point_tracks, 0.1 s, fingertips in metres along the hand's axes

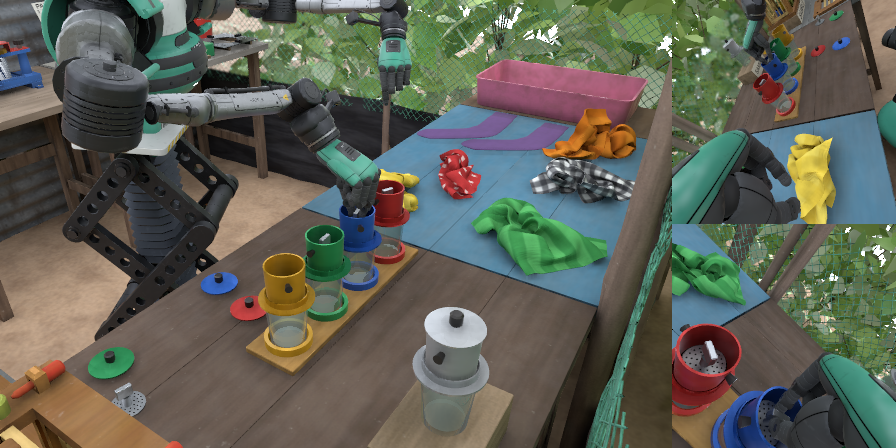R 39 -24 1007, 1 86 52, 91 20 -36, 0, tips 15 37 124, 16 54 126, 7 45 63, -10 43 56, -22 42 51. L 122 -307 1370, 1 86 50, 6 -50 86, 5, tips 15 -32 124, 15 -61 125, 6 -44 74, -10 -40 66, -21 -39 60. Base. Camera 649, -1 -86 -51
0: (357.7, 147.6, 0.945)
1: (351.9, 208.7, 1.011)
2: (362.3, 210.9, 1.003)
3 thumb: (0.015, 0.037, 0.124)
4 index: (0.016, 0.054, 0.126)
5 middle: (0.007, 0.045, 0.063)
6 ring: (-0.010, 0.043, 0.056)
7 little: (-0.022, 0.042, 0.051)
10: (386.7, 46.3, 1.310)
11: (384.9, 95.1, 1.381)
12: (385.1, 98.3, 1.359)
13 thumb: (0.015, -0.032, 0.124)
14 index: (0.015, -0.061, 0.125)
15 middle: (0.006, -0.044, 0.074)
16 ring: (-0.010, -0.040, 0.066)
17 little: (-0.021, -0.039, 0.060)
base: (0.000, 0.000, 0.000)

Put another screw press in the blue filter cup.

0: (358.0, 148.2, 0.946)
1: (352.9, 208.7, 1.013)
2: (361.4, 212.3, 1.002)
3 thumb: (0.018, 0.050, 0.120)
4 index: (0.018, 0.042, 0.122)
6 ring: (-0.011, 0.042, 0.056)
10: (387.1, 46.5, 1.310)
11: (385.2, 95.3, 1.381)
12: (385.4, 98.5, 1.359)
13 thumb: (0.015, -0.033, 0.124)
14 index: (0.015, -0.062, 0.125)
